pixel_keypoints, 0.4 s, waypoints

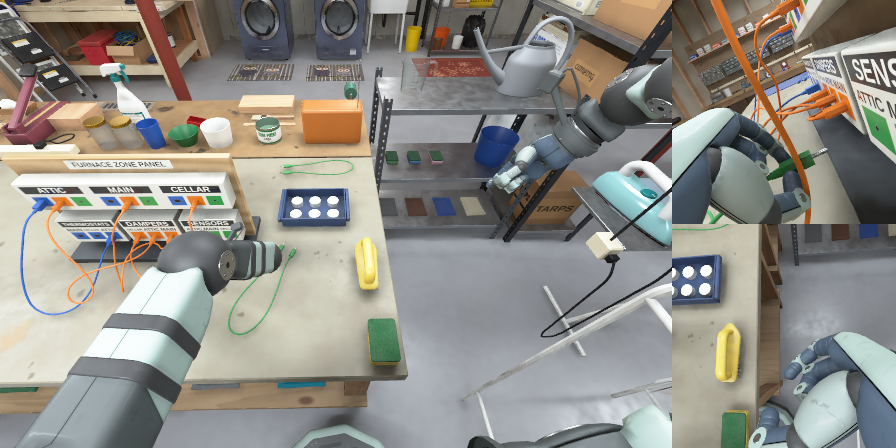R 268 -66 490, -76 61 23, 28 -1 96, 20, tips 14 17 91, 14 62 92, 5 37 62, -8 34 55. L -382 91 731, -47 22 86, 88 10 46, 3, tips 14 -28 89, 15 -49 92, 5 -38 53, -8 -36 47. Base. Head -8 49. Camera 677, 0 -66 -75

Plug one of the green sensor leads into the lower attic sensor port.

R715374500655440495649444505t500500500i500500500m500500500r500500501 L355541502358549499351548504t501496499i501505497m500500500r500500500 B500500500
